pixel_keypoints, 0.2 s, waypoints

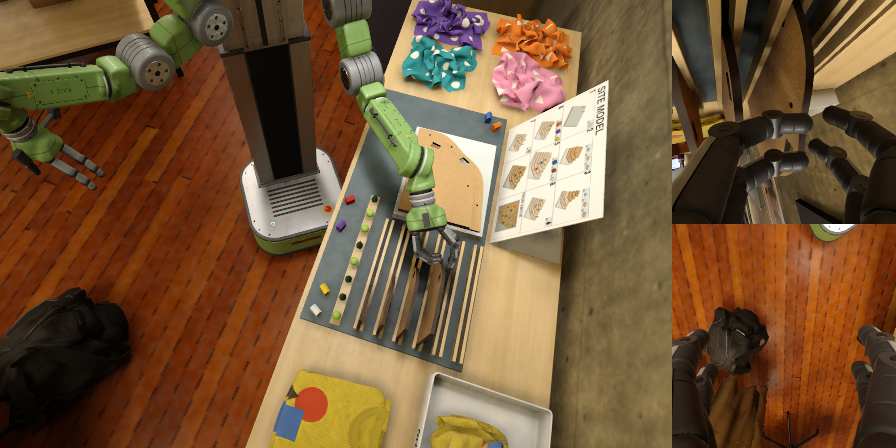R -637 -124 942, -1 43 90, 96 25 -10, 126, tips 18 -74 147, 18 74 147, -18 74 147, -18 -74 147. L 239 98 962, 21 97 15, 96 -18 -22, 11, tips 19 40 142, 18 13 126, -18 14 127, -18 32 147. Base. Camera 1028, 1 -43 -90

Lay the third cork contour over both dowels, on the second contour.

R199375500 L587496502600565504590567502i500500500m500500500r500500500 B500500500
